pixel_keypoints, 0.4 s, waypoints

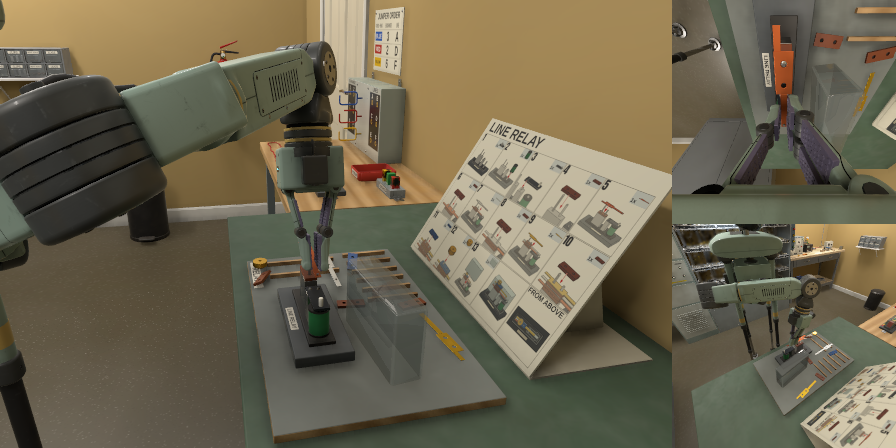R -30 44 664, 4 99 12, 98 -7 21, 7. Base. Camera 1266, 1 -93 -37

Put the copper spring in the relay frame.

R473426506469558507485556505 B500500500
